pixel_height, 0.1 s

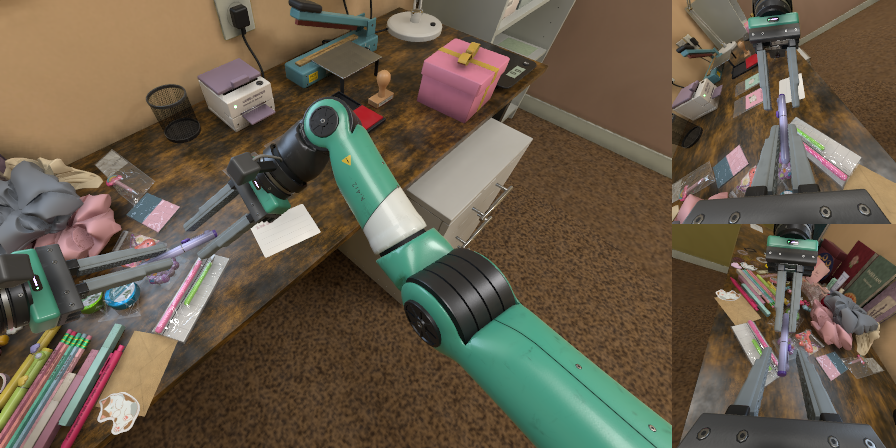R -193 384 243, -78 55 -30, -52 -32 79, 35. L -243 384 209, 59 54 60, 51 32 -79, 11. Base. Camera 466, 0 82 57, 100 0 0

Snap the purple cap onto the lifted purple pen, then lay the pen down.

R200236083500500500500 L157258083500500500489 B500500500
